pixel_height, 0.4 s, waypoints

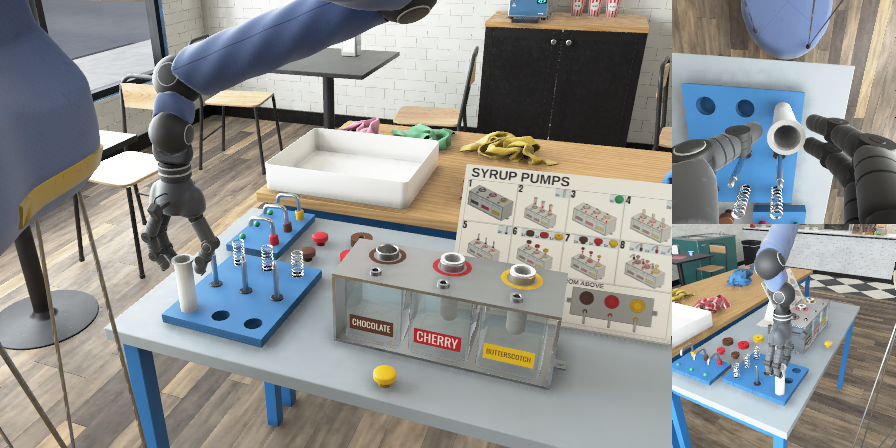R -312 596 1061, -4 100 0, -93 -4 38, 50, tips 0 -37 176, 15 35 178, -15 35 178. Base. Camera 727, -1 44 90, 100 2 0

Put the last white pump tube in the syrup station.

R183261130500500500486t500507500i500493500m500492500 B500500500
